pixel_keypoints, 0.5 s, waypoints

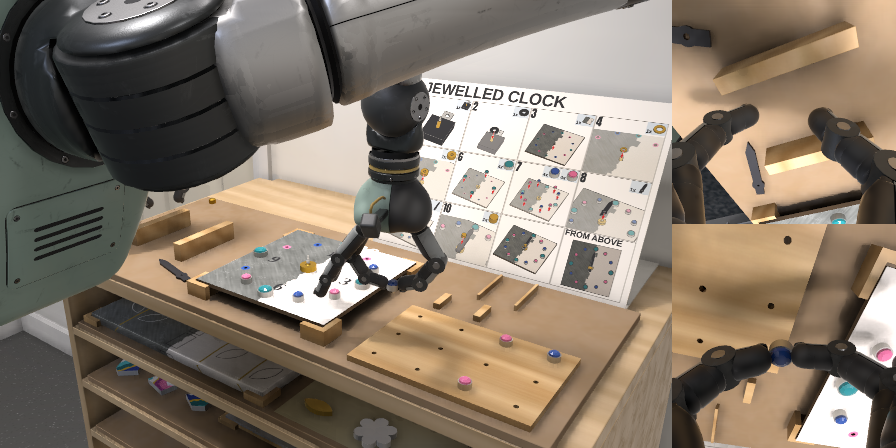R 69 81 852, 1 93 36, -96 -10 28, 11, tips 0 -17 128, 23 85 142, 0 12 130, -23 85 142. L -292 -48 1158, 1 93 36, 88 -18 44, 33, tips 0 26 145, 23 -101 131, 0 -25 147, -23 -102 129. Base. Camera 465, -1 -93 -36

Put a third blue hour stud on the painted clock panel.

R465429597473555595460552591t500505498i500494503m500493497r500494503 L320353500341453499313459501t500500500i500497497m500500500r500499500 B500500500
